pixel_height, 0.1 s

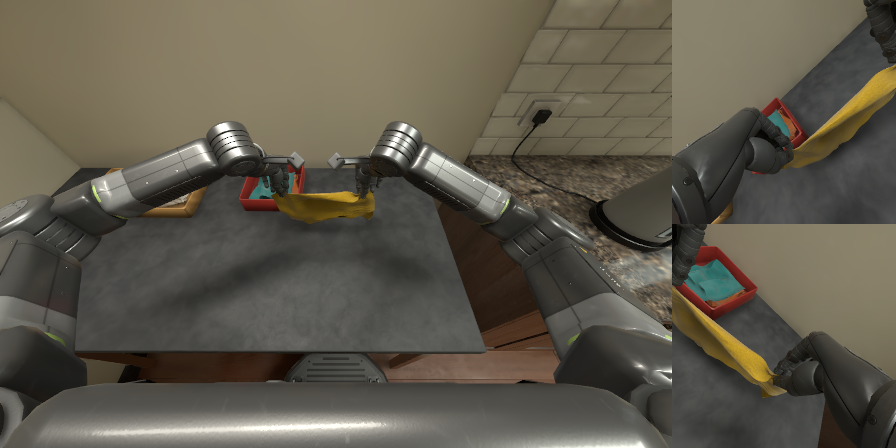R 71 426 434, 0 100 0, -16 0 99, 0, tips 15 36 126, 22 49 125, 7 50 126, -13 47 122, -28 49 109. L -143 426 434, 0 100 0, -15 0 -99, 0, tips 14 -39 124, 21 -50 126, 2 -49 126, -13 -47 122, -28 -49 109. Base. Head 0 53. Camera 593, 0 80 60, 100 0 0

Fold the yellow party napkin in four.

R361193152500500500500t505542478i497480489m498487493r500500500l500500500 L283193152500500500501t506465482i498522489m503511494r500499500l500500500 B500500500
